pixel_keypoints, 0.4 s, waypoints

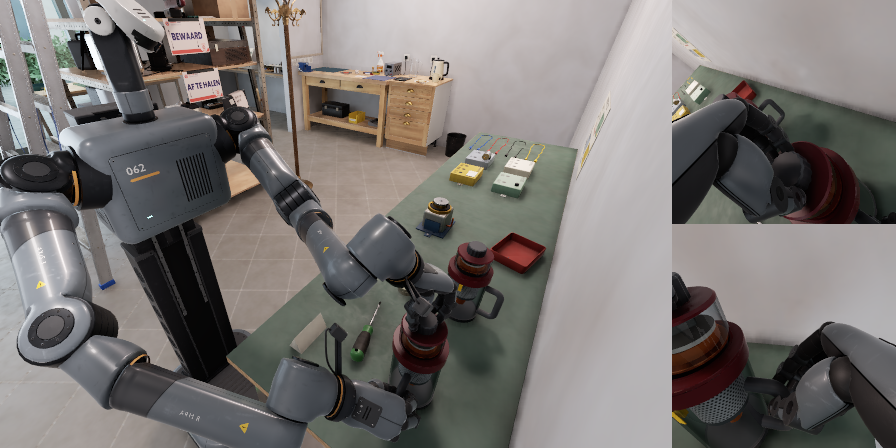R 116 316 564, 42 30 85, 79 34 -51, 10, tips 16 34 123, 25 59 125, 6 61 124, -14 43 56. L 166 172 558, 1 84 54, -88 26 -39, 35, tips 16 -18 123, 26 -70 124, 6 -69 125, -14 -43 57. Camera 686, 0 -83 -56

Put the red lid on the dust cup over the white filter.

R542775501557748496566758505t506530487i499484494m500486493r500500500 L601567502578642518599639488t502475494i499513497m500511496r500501501
